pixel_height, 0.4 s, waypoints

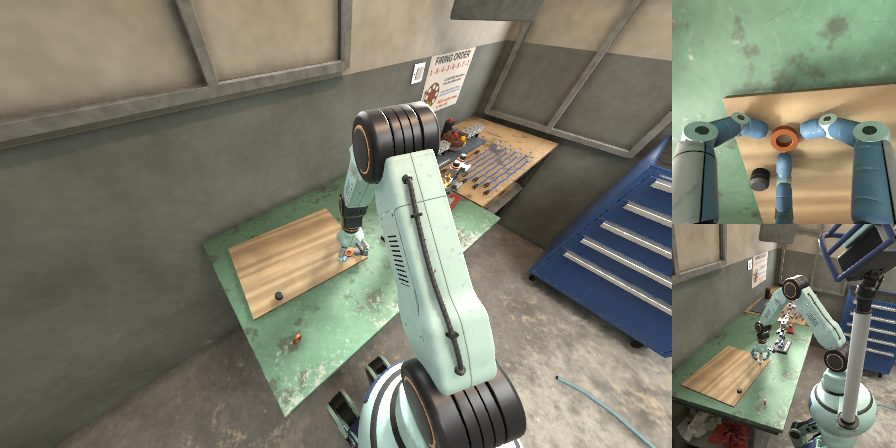R 49 700 502, 0 100 0, -100 0 5, 40, tips 0 -28 132, 24 14 132, -24 14 132. Base. Head -37 47. Camera 709, 0 73 69, 100 0 0

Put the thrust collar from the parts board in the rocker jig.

R348254007500500500487t500506500i493497500m506497500 B500500500
